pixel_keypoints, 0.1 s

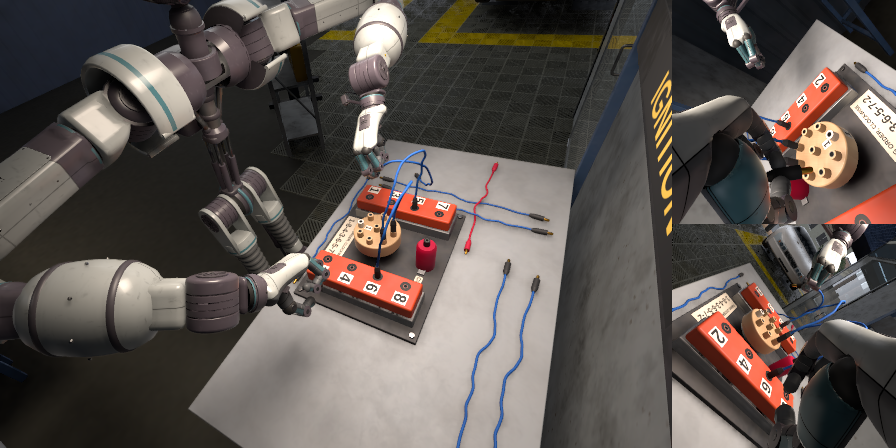R -37 156 730, 57 58 58, 41 -82 40, 6, tips 24 39 133, 26 77 135, 8 54 93. L 126 -144 933, 47 72 51, 41 -69 60, 0, tips 24 -44 132, 27 -73 135, 9 -56 78. Base. Camera 807, -14 -70 -70

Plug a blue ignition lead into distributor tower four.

R445564500480612502484600498t500500500i500500500m500500500 L523393512548442491546448491t506471482i506527482m500500500 B500500500
